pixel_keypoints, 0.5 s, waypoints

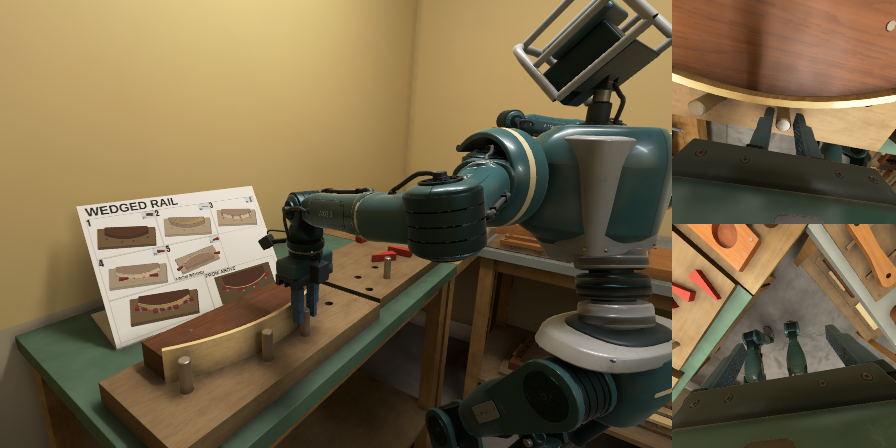R 508 -102 1130, -2 97 26, 94 -7 33, 110. L -60 173 710, -3 96 26, 59 -19 78, 28. Base. Camera 437, 2 -97 -26

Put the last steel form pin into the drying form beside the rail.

R668390500 L473518504479600501465611508 B500500500
